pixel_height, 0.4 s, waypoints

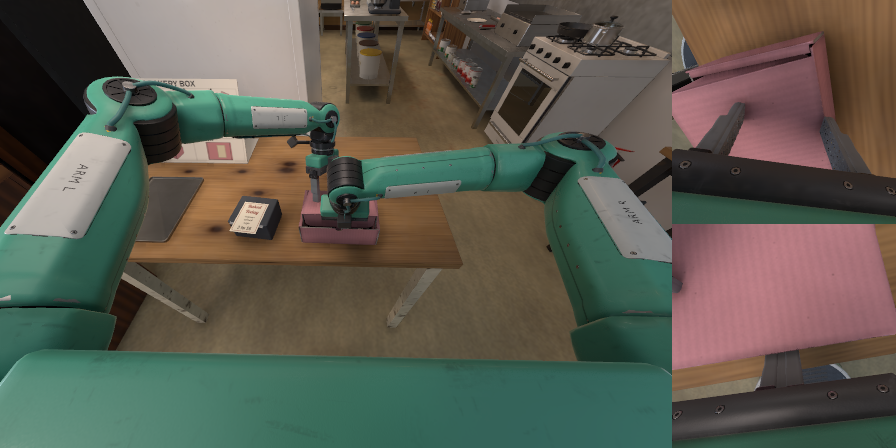R 23 484 387, 2 96 27, 100 -1 -5, 0. L -37 476 504, 0 94 -33, 46 29 84, 79. Base. Camera 578, 0 78 62, 100 0 0

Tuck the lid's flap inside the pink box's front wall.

R344227098498500500500 L323195088513500501501 B500500500
